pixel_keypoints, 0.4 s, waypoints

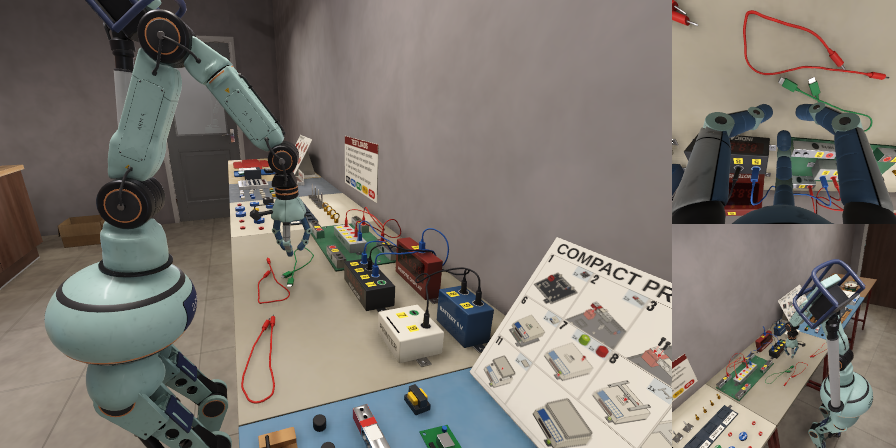R -123 65 969, 3 92 39, 6 -39 92, 32, tips 0 -24 147, 21 12 146, -21 12 147. Base. Camera 499, -1 -94 -33

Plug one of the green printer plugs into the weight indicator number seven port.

R452473499453541495457526503t500500500i500500501m500500500 B500531499
